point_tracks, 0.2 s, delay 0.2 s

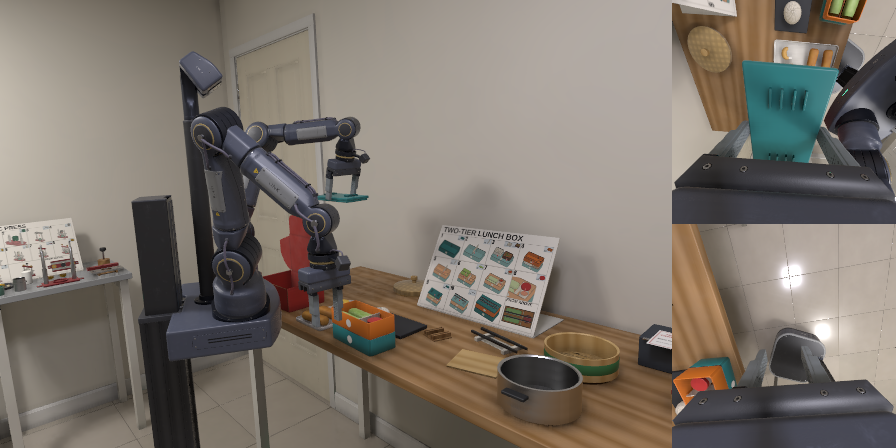R -20 212 1057, 5 99 16, -82 13 -55, 48. L 17 -100 1580, -10 93 35, -78 14 -61, 96. Base. Camera 559, -5 -99 -16
0: (323.1, 265.3, 1.037)
1: (338.5, 313.3, 1.075)
2: (313.2, 320.7, 1.038)
10: (343.9, 158.7, 1.539)
11: (326.6, 195.4, 1.545)
12: (353.2, 191.8, 1.615)
base: (0.000, 0.000, 0.000)

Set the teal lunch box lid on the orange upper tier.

0: (323.1, 265.4, 1.037)
1: (338.5, 313.4, 1.075)
2: (313.2, 320.8, 1.037)
10: (353.2, 167.1, 1.453)
11: (335.1, 205.7, 1.463)
12: (362.7, 201.6, 1.528)
